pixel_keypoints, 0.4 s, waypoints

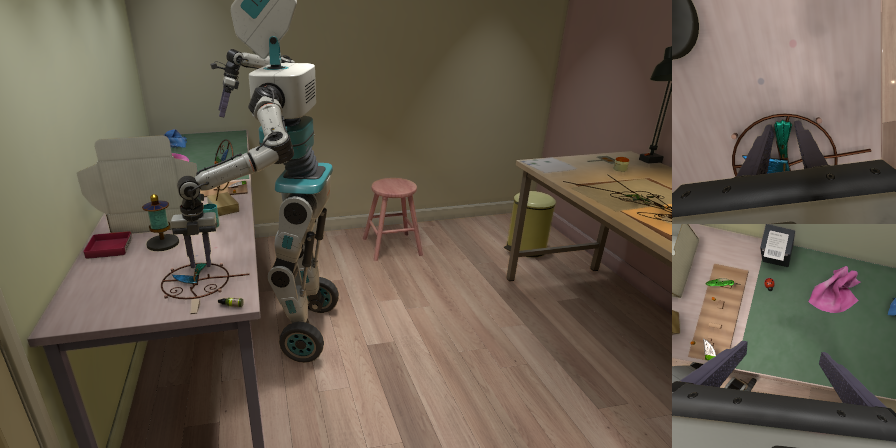R -546 -538 2301, -32 89 34, -24 -42 88, 128. L -435 125 1550, 2 90 43, 99 -7 11, 38. Base. Camera 1579, -2 -90 -43

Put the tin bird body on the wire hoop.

L354436468366491462347491460 B500500500
